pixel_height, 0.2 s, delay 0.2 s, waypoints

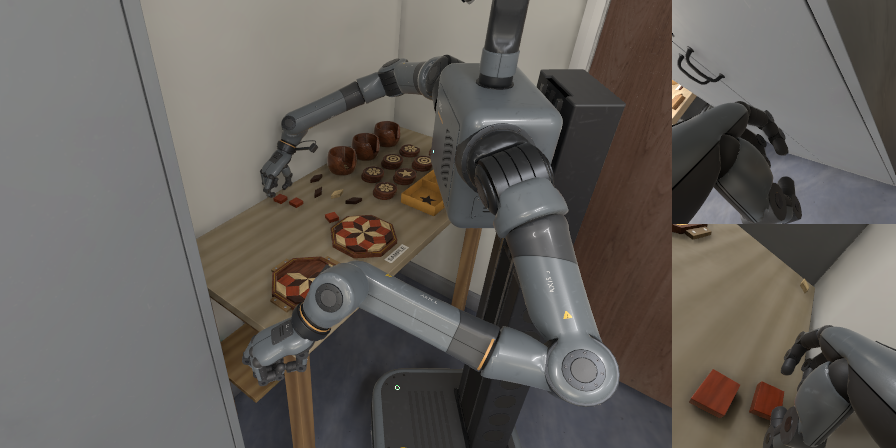R -198 838 1312, 0 100 -1, -72 -1 -69, 22, tips 17 20 107, 26 73 109, 6 44 75, -13 40 67. L -107 697 511, 0 100 -1, 99 1 16, 13, tips 17 -26 108, 26 -67 109, 6 -44 74, -13 -40 67. Base. Camera 868, -1 59 80, 100 1 0

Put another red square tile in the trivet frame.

R278198007500500500501t500500500i500500500m500500500r500500500 L277372171500500500501t500500500i500500500m500500500r500500499 B500500500
